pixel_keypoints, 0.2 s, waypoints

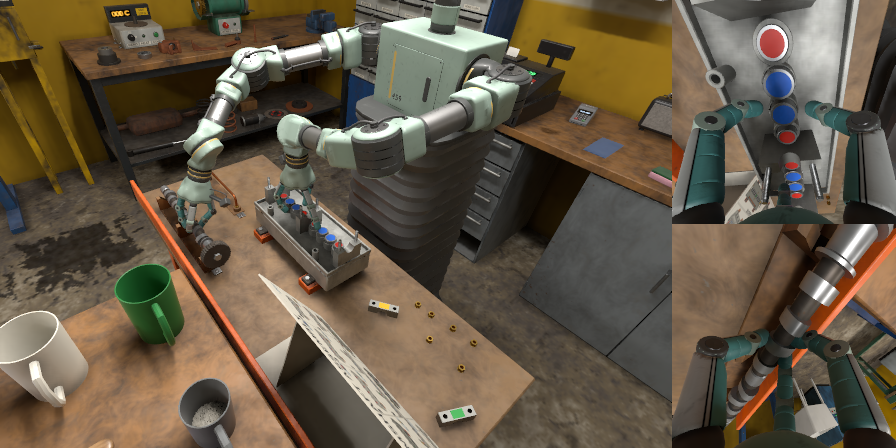R -408 4 1033, -31 84 44, -71 10 -69, 20, tips 0 -27 145, 13 8 146, -10 7 147. L -108 -45 1058, -5 77 64, 48 -55 69, 106, tips 0 35 146, 31 -18 147, -98 -56 127. Base. Camera 780, 5 -76 -65

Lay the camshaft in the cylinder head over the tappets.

R359431480365488491341491472t500542471i455473443m545473439 L461422499472460497450492502t500501500i500500500m500500500 B500500500
